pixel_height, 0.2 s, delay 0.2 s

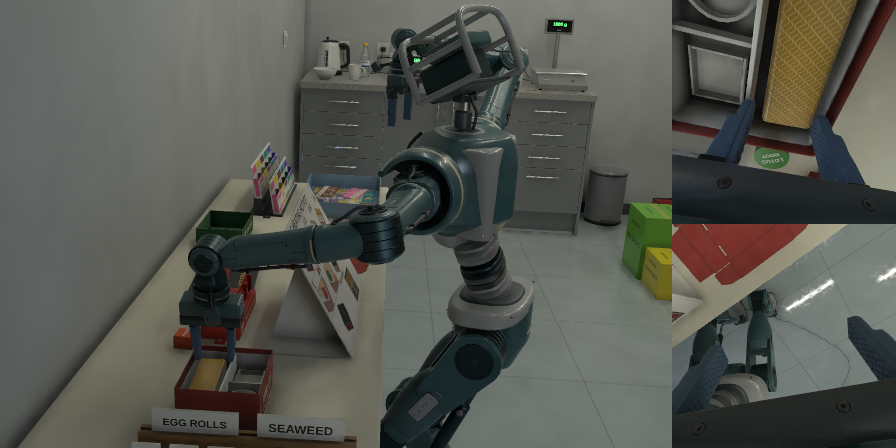R 188 380 2143, 0 100 0, 41 0 91, 110. L -203 694 1345, 1 99 14, -100 0 7, 52. Base. Camera 774, 1 31 95, 100 -4 0

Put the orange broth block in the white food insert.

L212333115500508500500 B500500500
